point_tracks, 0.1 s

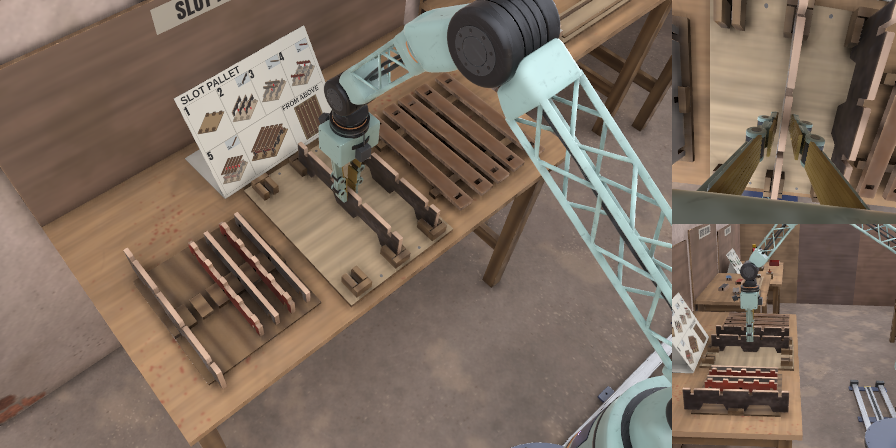R 28 -89 1601, -1 56 83, 77 -52 37, 24. Base. Camera 2171, 1 -56 -83
0: (347.2, 157.3, 1.502)
1: (339.6, 192.3, 1.593)
2: (352.6, 183.7, 1.609)
base: (0.000, 0.000, 0.000)

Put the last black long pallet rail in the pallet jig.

0: (347.4, 152.3, 1.487)
1: (339.7, 188.0, 1.578)
2: (352.8, 179.3, 1.594)
